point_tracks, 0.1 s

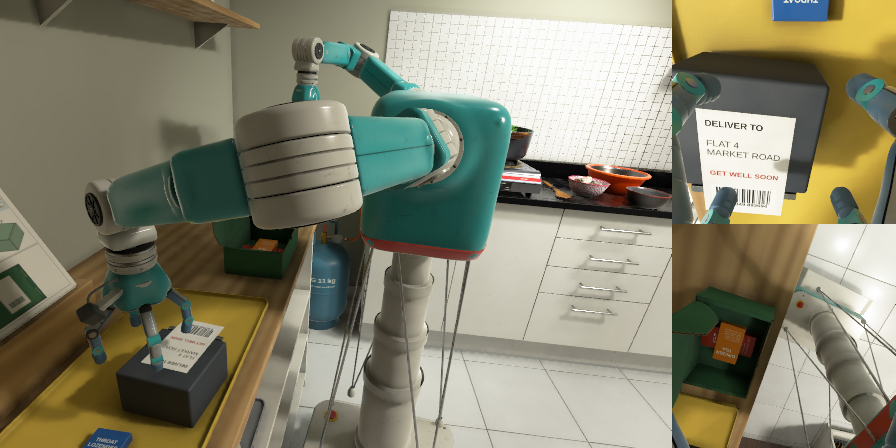R -91 -276 1104, -7 93 37, 85 25 -46, 126, tips 0 -105 99, 104 0 100, 0 104 100, -104 0 100. L -281 171 554, -6 93 37, -78 19 -60, 101, tips 0 57 123, 57 0 123, 0 -57 123, -57 0 123. Base. Camera 1303, 7 -93 -37
0: (305.7, 85.9, 1.059)
1: (284.4, 126.0, 1.137)
2: (324.9, 132.6, 1.070)
3: (0.000, -0.105, 0.099)
4: (0.104, 0.000, 0.100)
5: (0.000, 0.104, 0.100)
6: (-0.104, 0.000, 0.100)
10: (133.3, 267.4, 0.509)
11: (97.0, 355.5, 0.518)
12: (186.0, 324.8, 0.590)
13: (0.000, 0.057, 0.123)
14: (0.057, 0.000, 0.123)
15: (0.000, -0.057, 0.123)
16: (-0.057, 0.000, 0.123)
base: (0.000, 0.000, 0.000)

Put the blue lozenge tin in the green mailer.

0: (305.6, 86.0, 1.059)
1: (284.4, 126.1, 1.138)
2: (324.9, 132.6, 1.070)
4: (0.105, 0.000, 0.099)
5: (0.000, 0.106, 0.099)
6: (-0.105, 0.000, 0.099)
10: (101.8, 288.1, 0.462)
11: (62.0, 384.7, 0.470)
12: (163.6, 347.6, 0.543)
13: (0.000, 0.058, 0.123)
15: (0.000, -0.058, 0.123)
16: (-0.058, 0.000, 0.123)
